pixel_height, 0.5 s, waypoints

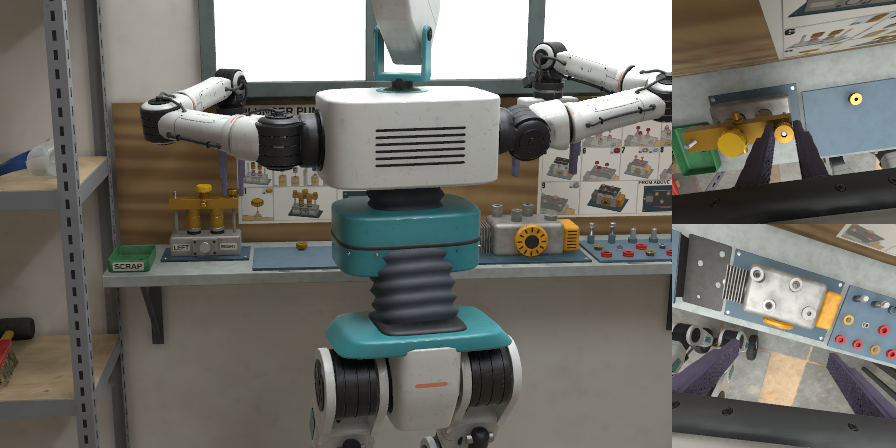R 476 410 2115, 0 100 0, 98 0 19, 128. L -250 471 2198, 0 100 0, 100 0 5, 27. Base. Camera 631, 0 25 97, 100 1 0

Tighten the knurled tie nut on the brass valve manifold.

R543169221 L232190159500526500515 B500500500
